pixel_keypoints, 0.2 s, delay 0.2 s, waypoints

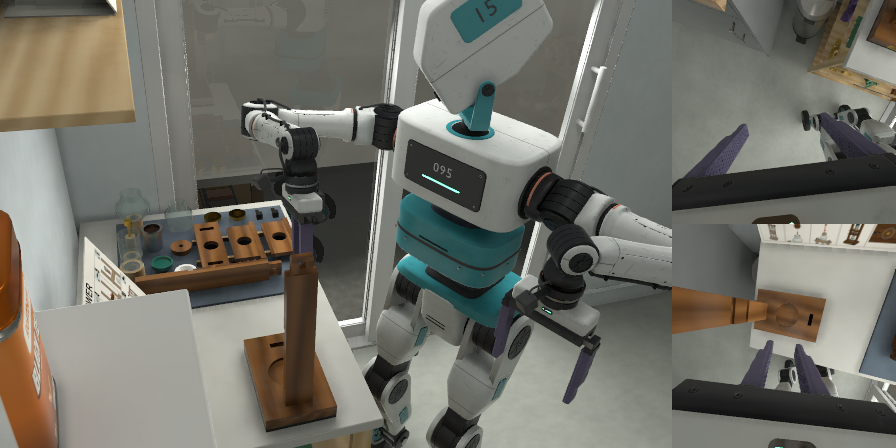R -69 89 1275, 0 94 33, -33 -31 89, 38. L 341 255 1066, -5 84 55, -69 -42 58, 128. Base. Camera 1042, 5 -84 -54

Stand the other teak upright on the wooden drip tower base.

R445475562442561558435545556 L711640500659683500733755500 B500500500
